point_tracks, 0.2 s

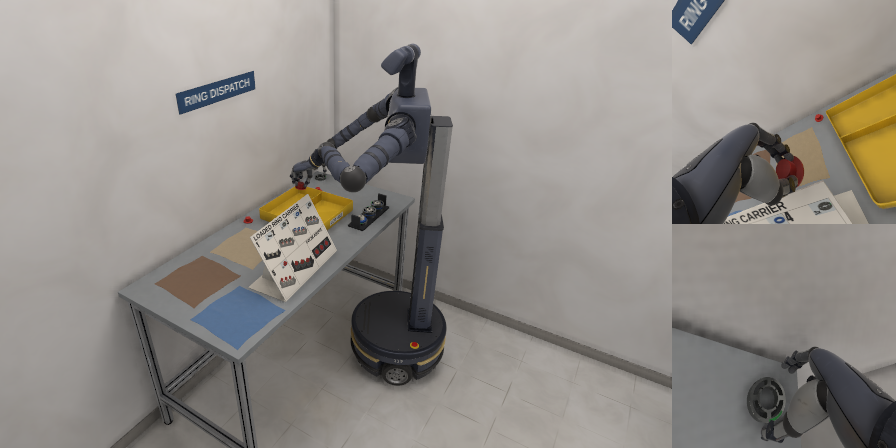R -96 -326 2876, 1 86 51, -60 -41 69, 84, tips 15 -3 125, 23 96 126, 6 96 125, -10 40 66, -22 39 60. L -154 -180 2095, -13 82 55, 93 30 -23, 20, tips 16 -28 124, 24 -61 126, 6 -65 125, -10 -43 56, -22 -42 51. Base. Camera 1246, 0 -86 -51
0: (318.8, 151.1, 2.814)
1: (324.2, 172.4, 2.840)
2: (314.4, 166.8, 2.911)
3: (0.015, -0.003, 0.125)
4: (0.023, 0.096, 0.126)
5: (0.006, 0.096, 0.125)
6: (-0.010, 0.040, 0.066)
7: (-0.022, 0.039, 0.060)
10: (302.7, 158.0, 2.028)
11: (304.4, 183.7, 2.090)
12: (296.2, 181.2, 2.099)
13: (0.016, -0.028, 0.124)
14: (0.024, -0.061, 0.126)
15: (0.006, -0.065, 0.125)
16: (-0.010, -0.043, 0.056)
17: (-0.022, -0.042, 0.051)
base: (0.000, 0.000, 0.000)

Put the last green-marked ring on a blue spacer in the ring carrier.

0: (318.8, 152.3, 2.817)
1: (324.3, 173.5, 2.844)
2: (314.5, 167.9, 2.915)
7: (-0.021, 0.039, 0.059)
10: (302.7, 158.0, 2.028)
11: (302.8, 183.2, 2.092)
12: (297.7, 181.6, 2.097)
13: (0.016, -0.040, 0.121)
14: (0.023, -0.056, 0.124)
15: (0.006, -0.058, 0.123)
16: (-0.011, -0.043, 0.056)
